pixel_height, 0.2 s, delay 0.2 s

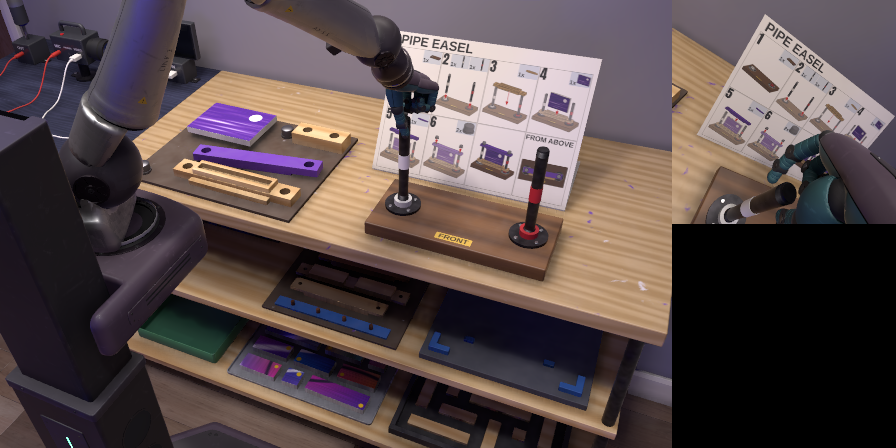R 97 630 1061, 0 100 0, 59 0 81, 8, tips 3 30 125, 29 61 126, 6 45 67, -10 42 60, -21 40 54. Base. Camera 847, -3 63 78, 100 4 0

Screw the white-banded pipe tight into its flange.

R404124217500500500493t512516499i493483496m500500502r500500501l500500501 B500500500
